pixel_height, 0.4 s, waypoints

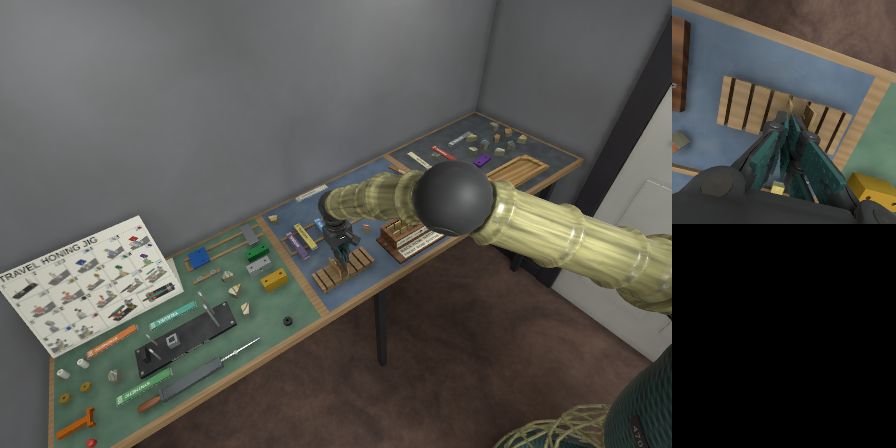R -81 872 718, 0 100 0, -84 0 -54, 3. Base. Camera 954, -8 71 70, 99 11 0

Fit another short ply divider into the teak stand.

R340248117500500500497 B500500500
